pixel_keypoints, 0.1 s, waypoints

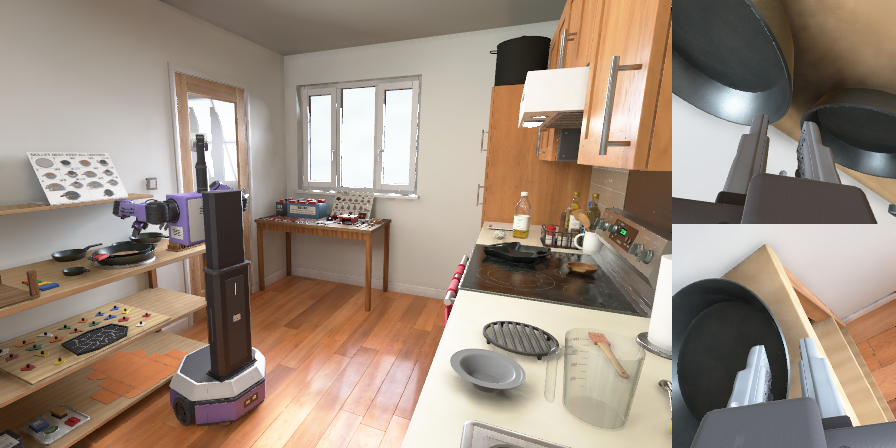R -1190 26 2496, -59 74 32, 62 17 76, 25. L -1276 64 2310, -53 71 46, -11 48 -87, 25. Base. Camera 574, 0 -98 -19

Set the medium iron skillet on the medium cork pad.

R335486500324504500331506500 L306493500298516500303511500 B500500501
